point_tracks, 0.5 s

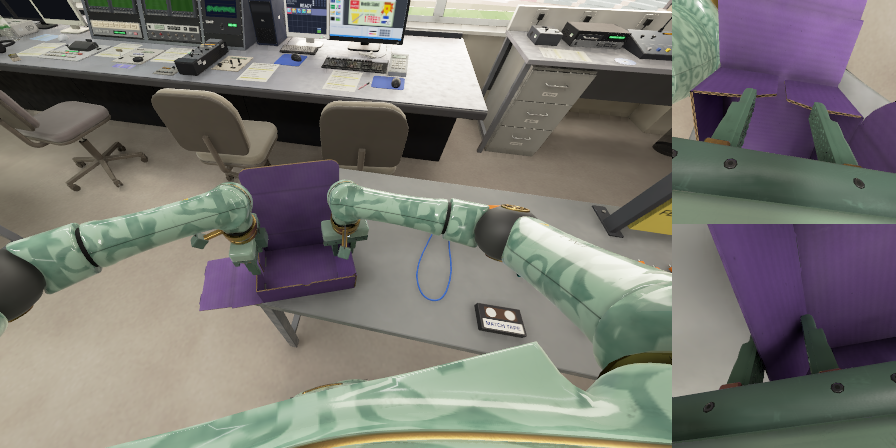R 20 73 674, -1 59 81, -98 14 -12, 34. L -202 91 610, -1 60 80, -12 -80 59, 53. Base. Head -11 53. Camera 627, 0 -61 -80
0: (343.9, 223.9, 0.577)
1: (351.4, 247.6, 0.677)
2: (332.7, 250.5, 0.670)
10: (241.7, 231.8, 0.514)
11: (256.9, 246.3, 0.632)
12: (254.7, 271.8, 0.588)
base: (0.000, 0.000, 0.000)
head: (-0.200, 0.920)

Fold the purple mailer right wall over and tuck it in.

0: (351.5, 244.5, 0.573)
1: (350.7, 252.5, 0.688)
2: (341.8, 253.9, 0.686)
10: (242.7, 233.8, 0.522)
11: (257.4, 248.1, 0.640)
12: (255.2, 273.7, 0.595)
